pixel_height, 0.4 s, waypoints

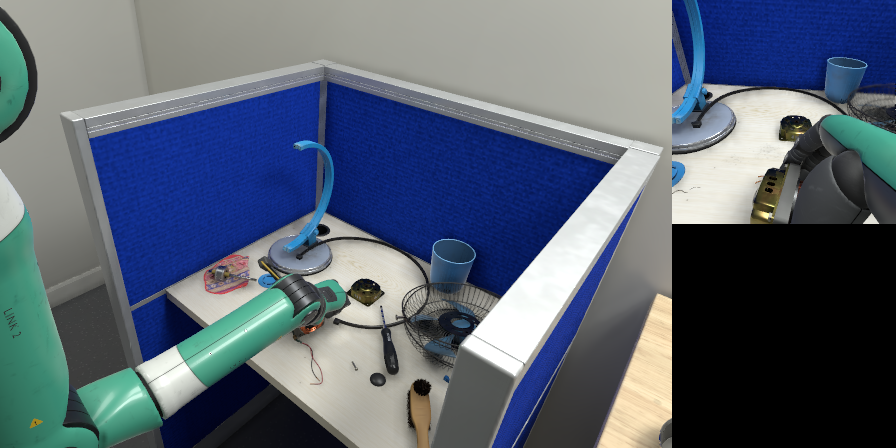R -18 706 745, -28 88 37, 80 0 60, 72, tips 22 10 154, 30 101 155, 6 103 155. Camera 751, 3 53 85, 100 -6 0

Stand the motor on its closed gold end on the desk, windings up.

R309313045500500500478t502536494i499476496m500489498
